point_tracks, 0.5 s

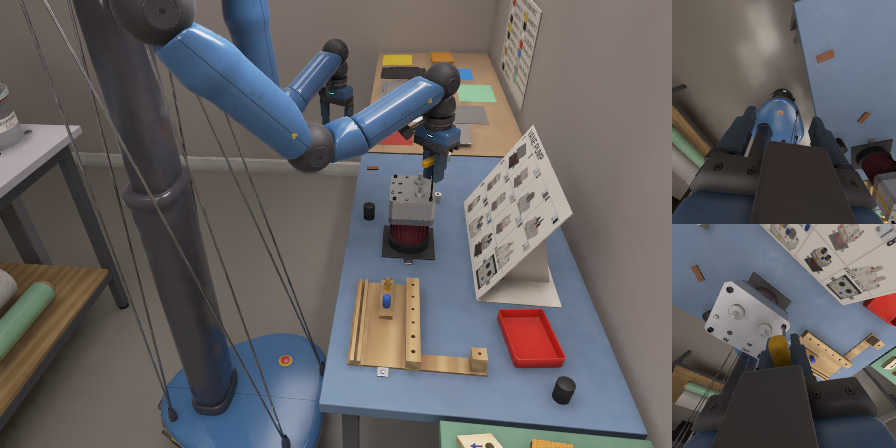R 230 -118 1140, 4 81 59, 65 43 -63, 19. L 4 -322 1548, 2 81 58, 82 32 -48, 77. Base. Camera 1650, -3 -81 -59
0: (436.8, 125.7, 1.070)
1: (426.1, 170.0, 1.152)
2: (439.1, 176.1, 1.128)
10: (335.3, 85.6, 1.477)
11: (348.8, 125.7, 1.524)
12: (323.9, 118.9, 1.571)
base: (0.000, 0.000, 0.000)

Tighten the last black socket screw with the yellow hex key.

0: (437.5, 125.8, 1.068)
1: (428.5, 173.5, 1.138)
2: (436.5, 172.1, 1.142)
